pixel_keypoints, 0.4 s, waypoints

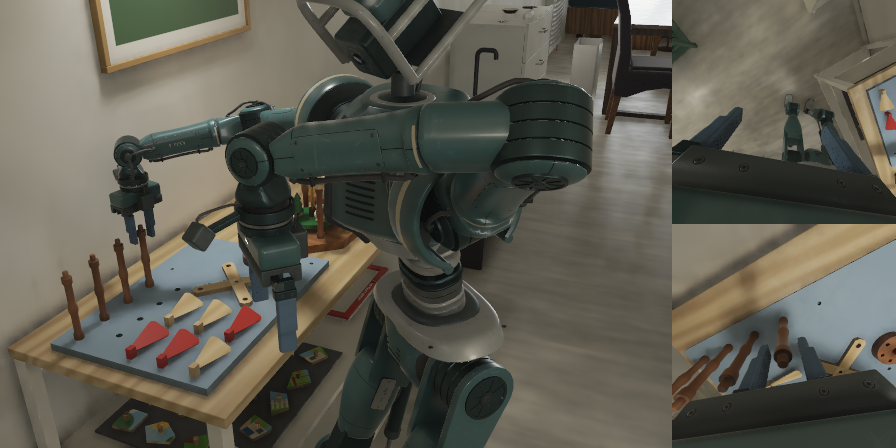R -459 27 1614, 3 91 42, 61 -35 71, 39. L -77 112 838, 2 90 42, -36 -39 85, 110. Base. Camera 1613, -3 -91 -42

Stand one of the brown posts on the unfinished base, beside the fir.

R299445500304518509311513492 B500500500
